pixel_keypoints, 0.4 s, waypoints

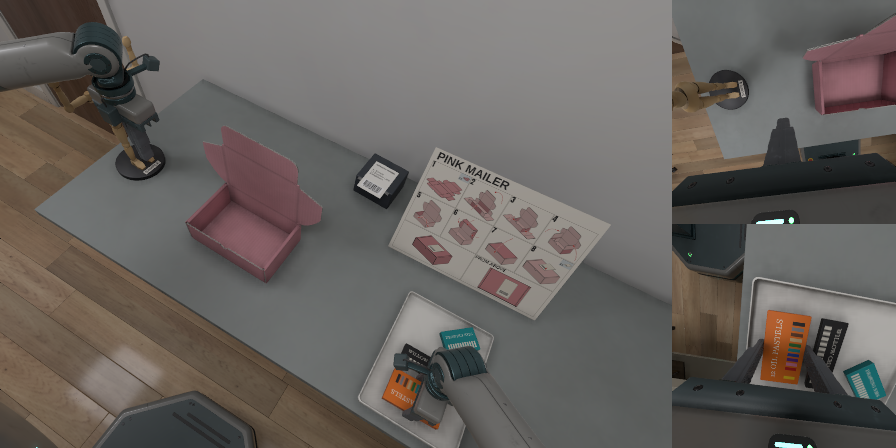R 175 380 842, -10 54 83, 46 -72 52, 71. L -438 -163 885, -10 53 84, 85 48 -20, 0. Base. Camera 918, 10 -54 -84

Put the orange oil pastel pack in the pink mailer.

R602735451577779459590725455 L292334500315398499306390501 B500500500
